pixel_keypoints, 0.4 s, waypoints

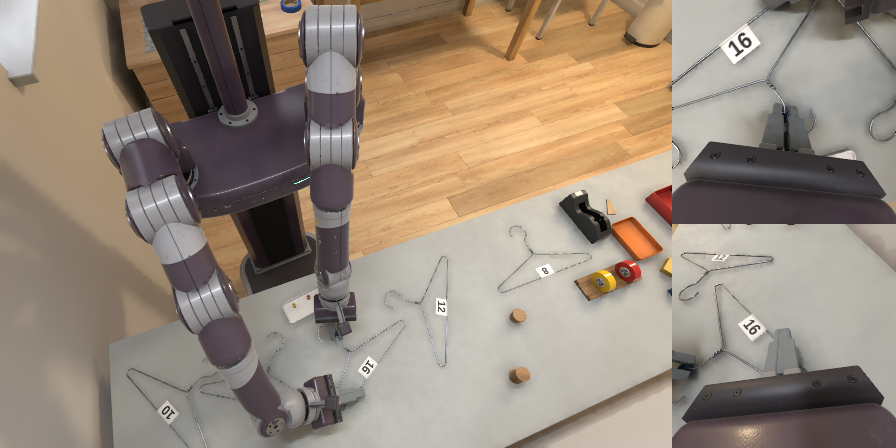R 49 389 838, 81 10 58, 26 83 -50, 0. L 1 270 907, 3 79 61, -100 6 -3, 9. Base. Camera 1739, -1 -51 -86

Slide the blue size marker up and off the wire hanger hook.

R476763510518741512521755513 L497611501495659501503658501 B500499501
